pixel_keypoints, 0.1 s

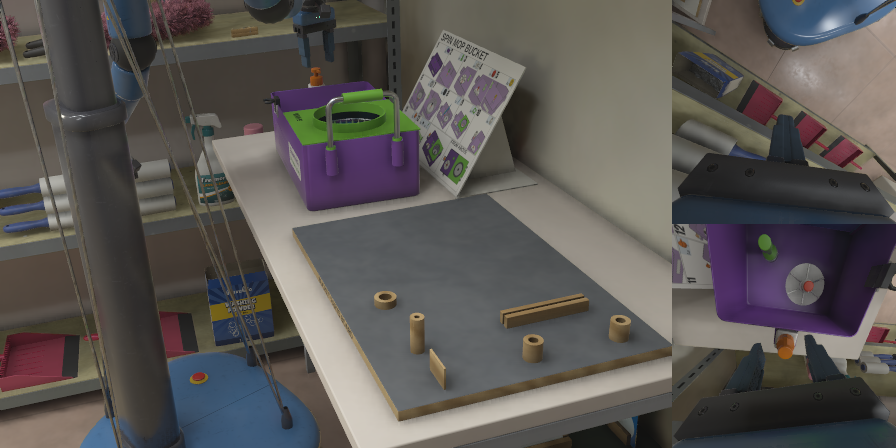R -45 -409 1970, 8 89 44, -85 30 -43, 56. L -561 -46 2083, 6 90 43, -77 31 -55, 0. Base. Camera 1487, -6 -90 -43

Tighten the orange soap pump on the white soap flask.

R475182509491250509466258506 L279409500 B500500500
